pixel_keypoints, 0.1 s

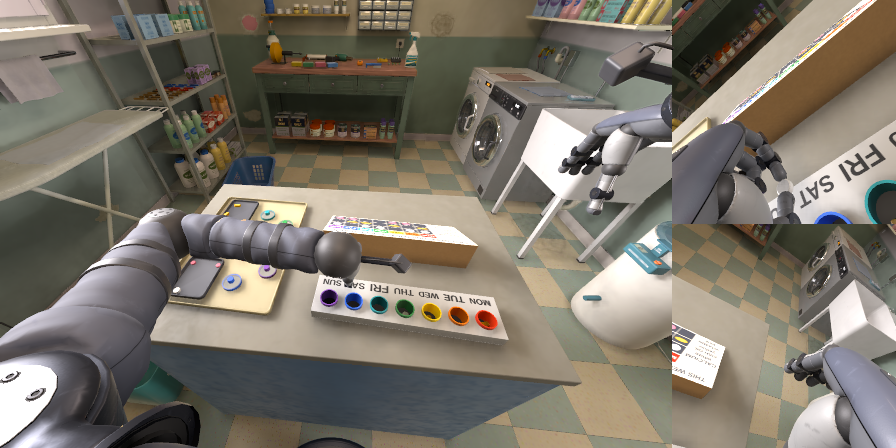R 385 -62 386, 0 74 67, 34 -63 70, 96, tips 15 -12 123, 21 106 124, 4 106 125, -13 107 122, -28 104 102. L 34 123 585, 0 74 67, -15 67 -73, 4, tips 17 -33 106, 19 -59 108, 7 -45 63, -10 -42 56, -22 -42 51. Base. Head 20 42. Camera 552, 0 -74 -67

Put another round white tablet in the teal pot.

R806318499 L536541455530598466532588457t501497499i501505497m500500500r500499500l501500500 B500500500
